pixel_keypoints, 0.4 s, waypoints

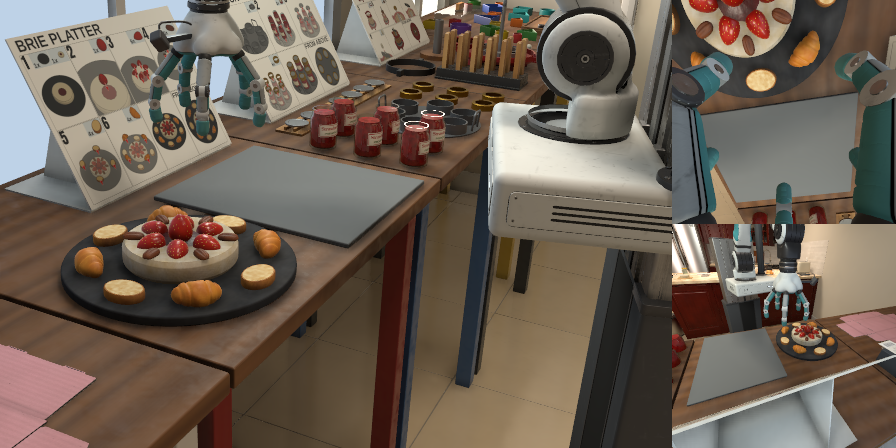R -189 -170 1262, -5 92 40, -1 -40 92, 141, tips 0 -79 147, 74 -24 147, 46 63 147, -46 63 147, -74 -24 147. Camera 1413, 4 -92 -40

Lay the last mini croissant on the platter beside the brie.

R429195542424334536432290544t500489501i511496500m507509500r493509500l489496500
